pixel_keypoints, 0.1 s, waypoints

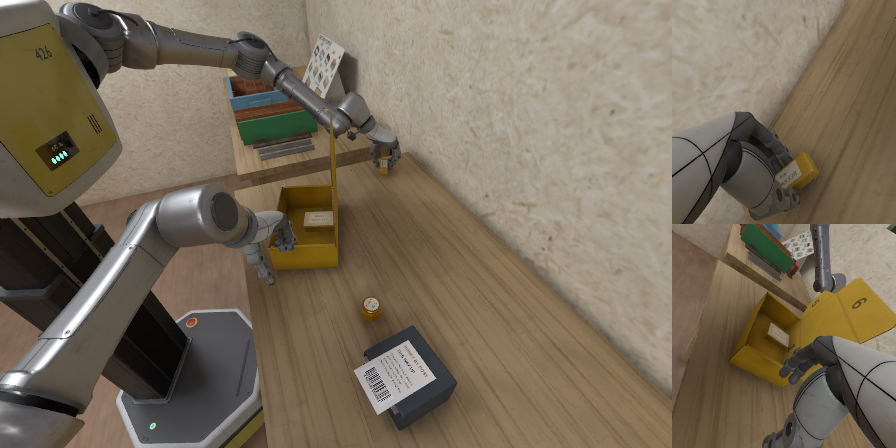R -116 72 607, 22 76 62, 26 -66 71, 73, tips 11 6 134, 26 95 135, 7 96 136, -11 43 71. L 171 -212 1086, 8 64 76, -99 -6 15, 26, tips 15 -28 134, 25 -70 136, 6 -70 135, -11 -71 131. Base. Camera 614, -6 -74 -67

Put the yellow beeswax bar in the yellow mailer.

R417484499430582496450527503t500500500i500501500m500500500r500501499 L548354481542399482551400484t501487497i499508498m500503499r500500500 B500500500
